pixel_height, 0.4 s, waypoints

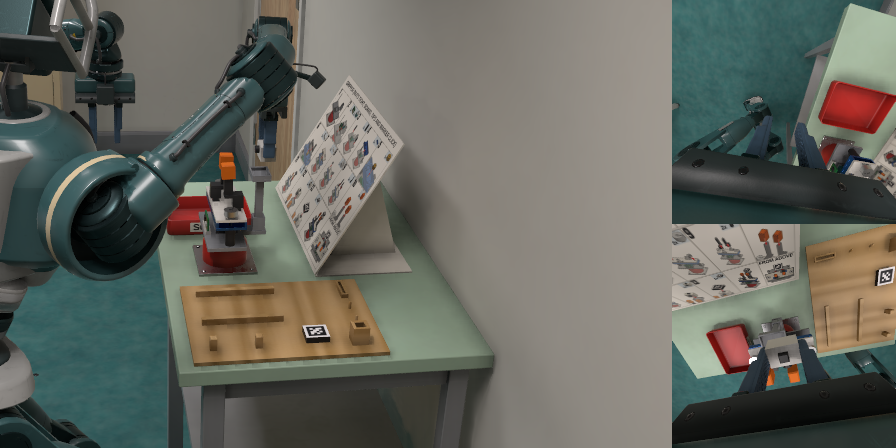R -79 697 1855, -1 100 1, 23 1 -97, 39. L -396 743 1979, 0 100 -1, 98 1 21, 32. Base. Camera 930, 3 41 91, 100 -7 0

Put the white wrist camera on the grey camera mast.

R261152213500503500461 L105135187 B500500500
